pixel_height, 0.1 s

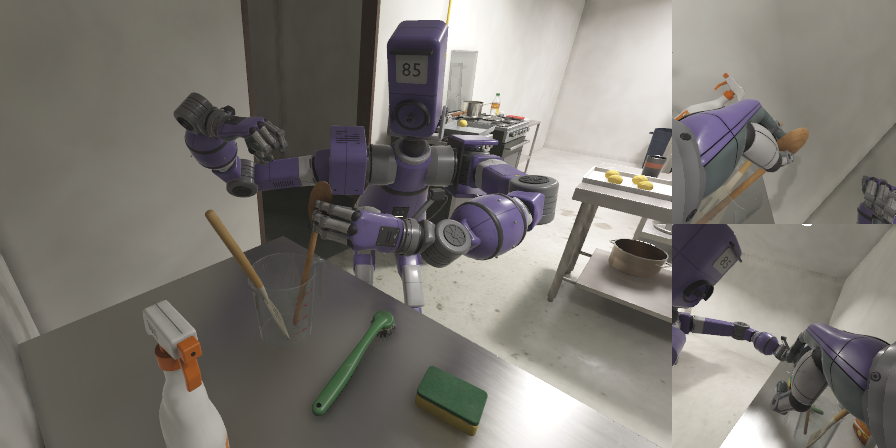R -124 217 761, 64 77 -8, 62 -57 -53, 20, tips 17 22 106, 17 71 107, 6 44 74, -10 40 66. L -17 240 542, -86 -6 51, 48 29 83, 1, tips 15 -37 124, 21 -53 125, 4 -53 125, -13 -52 121. Camera 500, 1 45 90, 100 -2 0

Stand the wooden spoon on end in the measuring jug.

R278157283500500500499t500500500i500500500m500500500r500500500 L322210254500500500499t499484494i499511495m500503498r500502499
